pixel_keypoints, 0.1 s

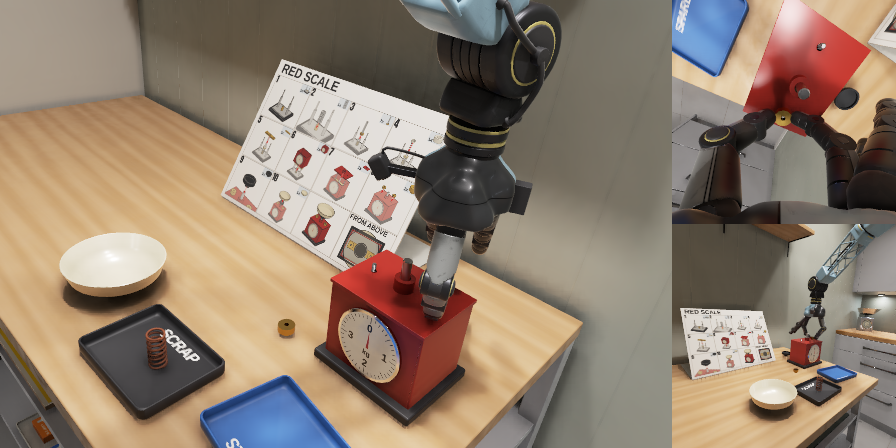R 119 77 626, -10 87 49, 35 -43 83, 18, tips 0 -23 175, 30 119 162, 0 18 177, -30 118 162. Camera 514, 9 -87 -49

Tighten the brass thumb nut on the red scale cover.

R623459499596602513607591486t500512495i500492506m500481492r500492506
